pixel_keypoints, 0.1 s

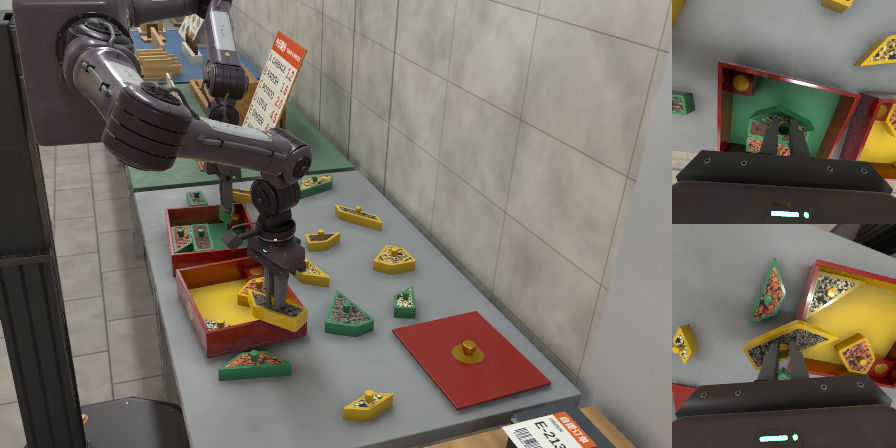R -109 135 1239, -3 90 44, -66 -35 66, 14. L -258 -54 1602, -3 90 44, 40 42 -81, 13. Base. Camera 795, 4 -90 -44

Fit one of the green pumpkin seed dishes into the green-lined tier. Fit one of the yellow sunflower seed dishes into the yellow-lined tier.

R442506532444595534440587528 L369404475371480478371474473 B500500500
